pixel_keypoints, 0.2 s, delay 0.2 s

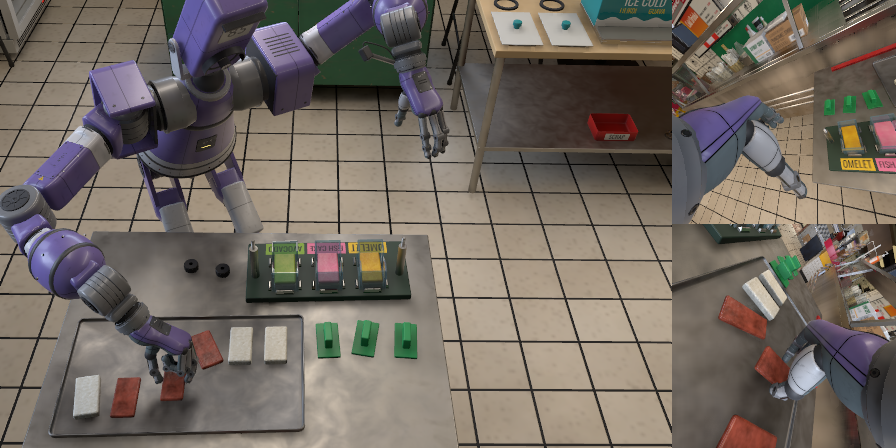R -309 291 1342, -1 92 39, 100 0 4, 25, tips 15 19 125, 15 73 125, 6 43 69, -10 41 62. L 162 -180 1456, -3 71 70, -50 -62 61, 96, tips 15 12 123, 21 -106 124, 4 -106 125, -13 -107 122. Base. Camera 2019, 3 -71 -70

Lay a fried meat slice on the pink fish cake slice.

R375590525370670525386670524t500504500i500497500m500500500r500500500 L583295500 B500500500
